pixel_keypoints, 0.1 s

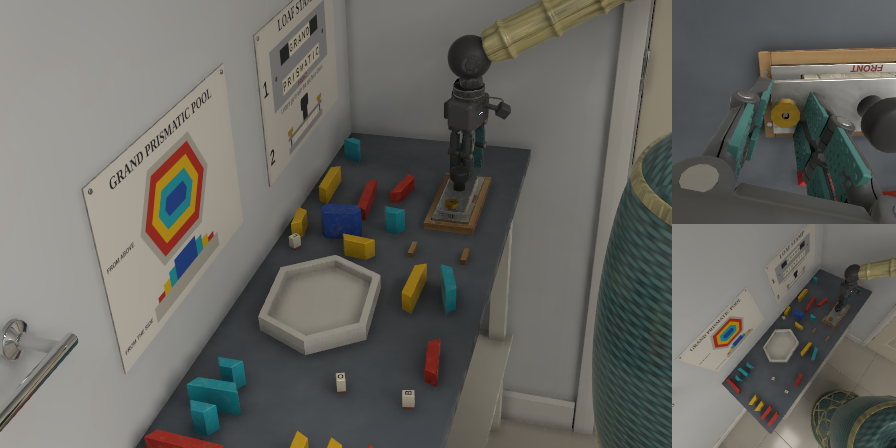R 274 -131 1862, 5 85 53, -59 45 -67, 32. Base. Camera 1791, -5 -85 -52

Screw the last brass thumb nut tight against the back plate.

R629327500629397502628414497 B500500500
